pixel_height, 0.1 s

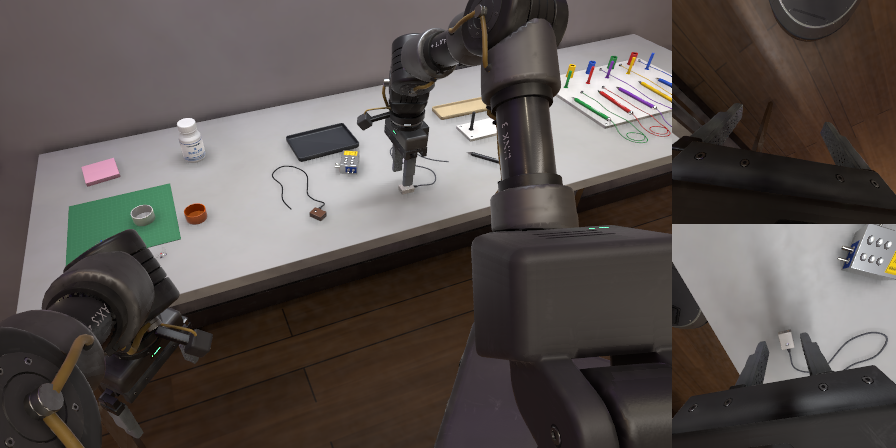R 125 638 862, 0 100 0, -30 0 95, 45. L -256 620 351, 0 100 0, -42 0 -91, 110. Camera 690, -2 67 74, 100 3 0

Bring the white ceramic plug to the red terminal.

R401176041500500500496 L162388071
